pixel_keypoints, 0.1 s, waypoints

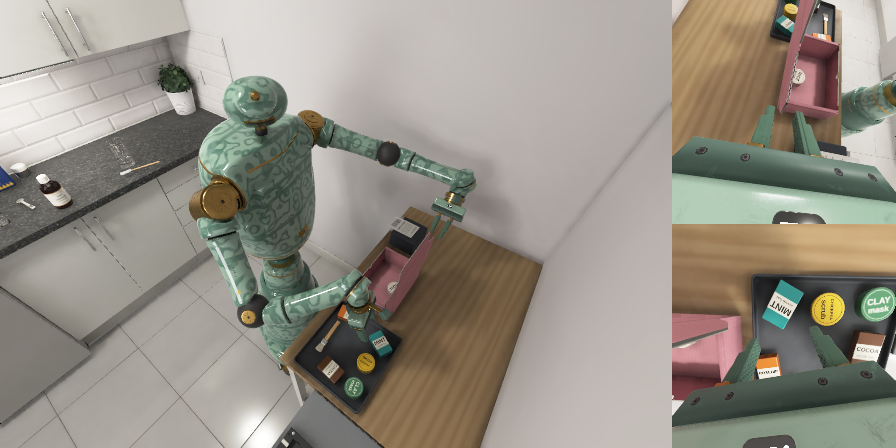R 101 322 951, 24 74 63, -38 67 -64, 70. L 364 35 1101, -43 90 12, -80 -44 42, 26. Base. Camera 1003, -1 -70 -71

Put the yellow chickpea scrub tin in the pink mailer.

R522659456534669461525711459 L614468500593509500604517500 B500500500
